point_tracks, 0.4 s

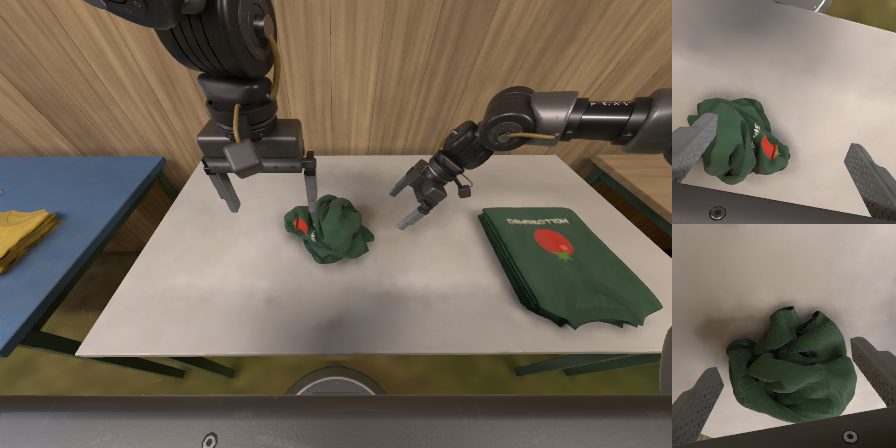R 165 -43 593, -50 56 66, 0 77 -64, 110. L -97 -33 346, 0 64 77, -100 0 0, 110. Base. Head 0 50. Camera 557, 0 -64 -77
0: (433.1, 175.1, 0.514)
1: (393.0, 190.3, 0.635)
2: (402.0, 225.7, 0.551)
10: (249.2, 126.2, 0.254)
11: (229.8, 201.9, 0.346)
12: (314.0, 201.9, 0.346)
base: (0.000, 0.000, 0.000)
head: (-0.001, 0.873)

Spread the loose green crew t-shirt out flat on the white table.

0: (417.4, 187.8, 0.544)
1: (383.0, 205.2, 0.651)
2: (387.7, 228.5, 0.595)
10: (249.1, 126.2, 0.254)
11: (229.8, 201.9, 0.346)
12: (314.0, 201.9, 0.346)
